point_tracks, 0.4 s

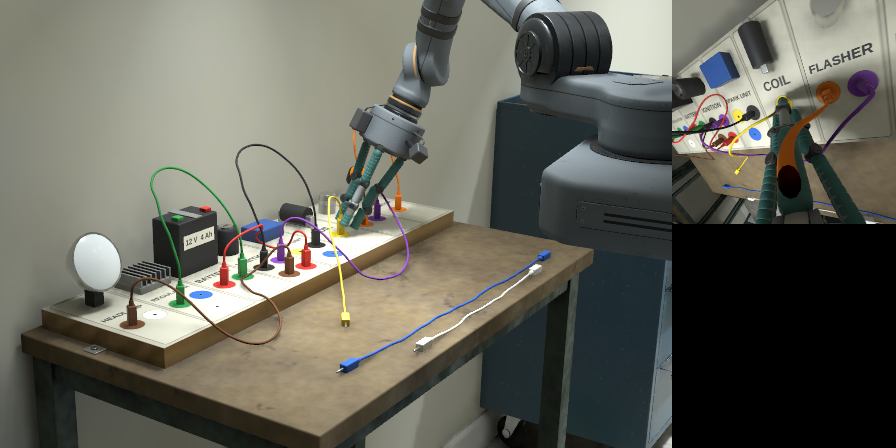R 22 -10 1837, -45 88 14, 19 -6 98, 19. Base. Camera 585, 1 -96 -29
0: (378.5, 155.7, 1.820)
1: (345.3, 218.0, 1.818)
2: (349.4, 216.8, 1.856)
base: (0.000, 0.000, 0.000)

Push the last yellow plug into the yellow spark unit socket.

0: (378.8, 155.1, 1.820)
1: (345.1, 217.6, 1.813)
2: (350.3, 216.1, 1.861)
